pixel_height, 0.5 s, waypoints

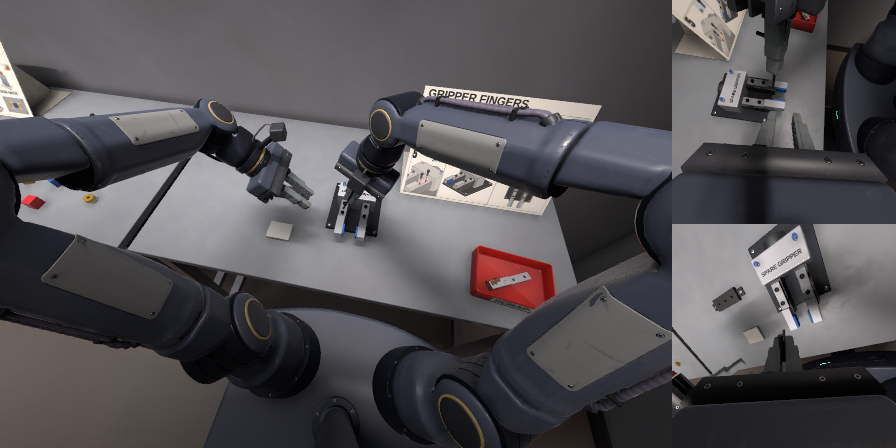R 34 454 351, -26 96 11, 81 28 -52, 4. L -66 449 344, 66 75 -9, -14 0 -99, 22. Base. Head 13 58. Camera 644, 0 85 52, 100 0 0

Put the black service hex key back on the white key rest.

R339207188526465550496 L311199200500507493500
